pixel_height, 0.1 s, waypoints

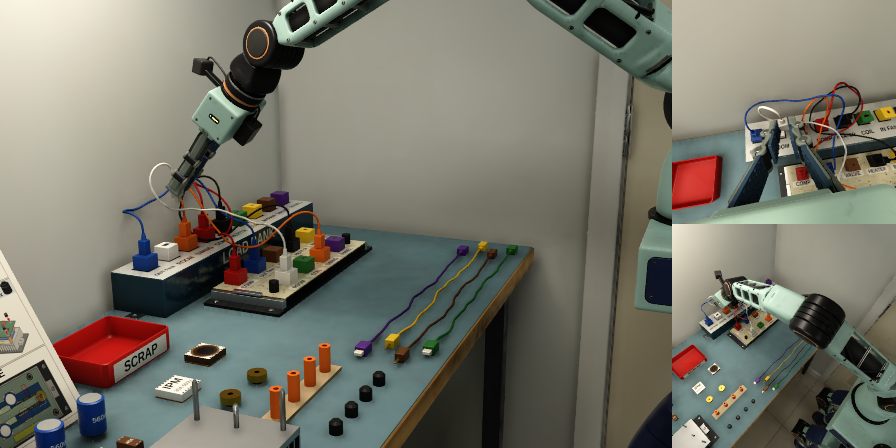R -248 286 1315, -57 76 32, 37 -12 92, 16. Base. Camera 479, 0 27 96, 100 1 0

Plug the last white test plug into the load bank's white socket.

R171212141492504513484 B501499500
